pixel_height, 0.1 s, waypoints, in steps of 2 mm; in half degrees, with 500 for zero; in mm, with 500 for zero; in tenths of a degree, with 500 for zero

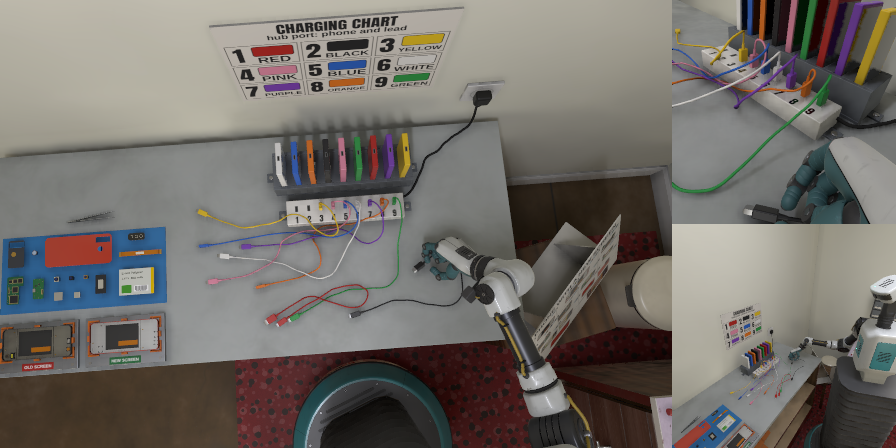R 212 1244 108, -43 87 -22, -49 -3 87, 3, tips 18 34 107, 18 59 108, 7 44 69, -10 41 62, -21 39 58. Base. Camera 2091, -1 99 17, 100 1 0

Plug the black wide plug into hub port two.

R427265423496498498502t500499500i500501500m500500506r500500502l500500502 B500500500
